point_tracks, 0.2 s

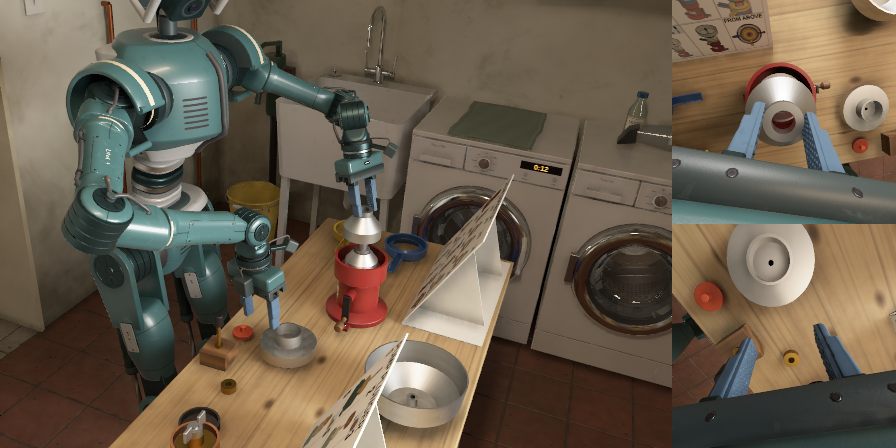R -149 183 1320, 5 86 51, 78 29 -55, 60. L 65 -35 1481, 14 95 28, -69 29 -66, 39. Base. Camera 914, 7 -89 -46
0: (253.9, 265.2, 1.258)
1: (246.2, 307.4, 1.342)
2: (275.0, 322.1, 1.298)
10: (357.1, 155.2, 1.447)
11: (355.0, 211.3, 1.461)
12: (372.5, 204.0, 1.500)
base: (0.000, 0.000, 0.000)

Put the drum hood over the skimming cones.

0: (241.8, 287.7, 1.250)
1: (229.6, 330.6, 1.327)
2: (261.5, 344.6, 1.290)
10: (357.3, 169.2, 1.457)
11: (356.5, 224.4, 1.472)
12: (372.0, 217.6, 1.507)
